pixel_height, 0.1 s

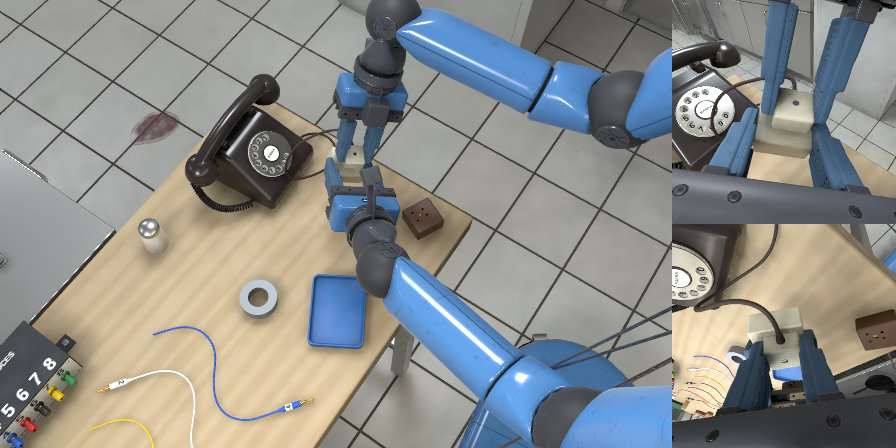R -2 981 608, -24 90 -37, 95 30 10, 31. L -12 1004 589, -21 37 91, 95 29 10, 50. Camera 1104, -3 90 44, 100 3 0

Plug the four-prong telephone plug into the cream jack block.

R354150125500499500516 L348169098499501500490
